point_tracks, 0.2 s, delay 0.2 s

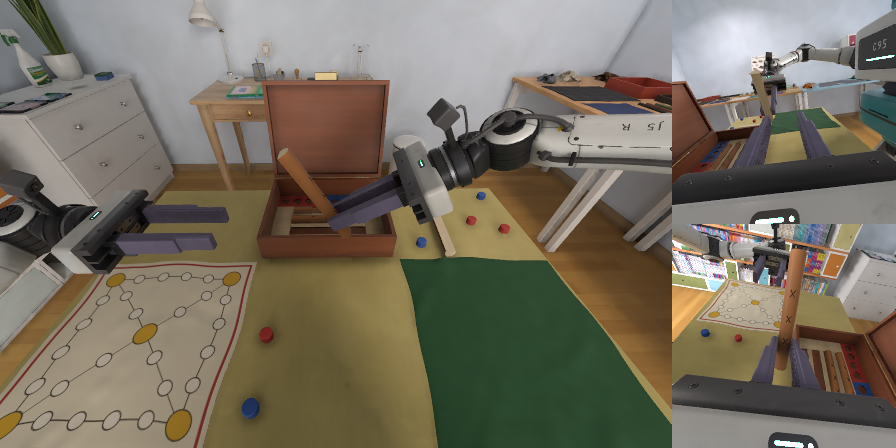R 2 -13 421, -86 37 36, 1 -69 72, 22. L -178 5 363, 100 -1 0, 1 67 -74, 45. Base. Head 0 42. Camera 432, 0 -74 -67
0: (404.9, 184.5, 0.378)
1: (336.0, 223.7, 0.406)
2: (336.1, 207.0, 0.437)
10: (127.5, 227.2, 0.362)
11: (202.6, 242.9, 0.339)
12: (218.8, 212.2, 0.387)
base: (0.000, 0.000, 0.000)
head: (-0.001, 0.731)

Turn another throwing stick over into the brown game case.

0: (393.7, 165.9, 0.385)
1: (338.7, 212.5, 0.439)
2: (338.7, 205.0, 0.453)
10: (127.6, 227.0, 0.363)
11: (202.7, 242.8, 0.339)
12: (218.9, 212.1, 0.387)
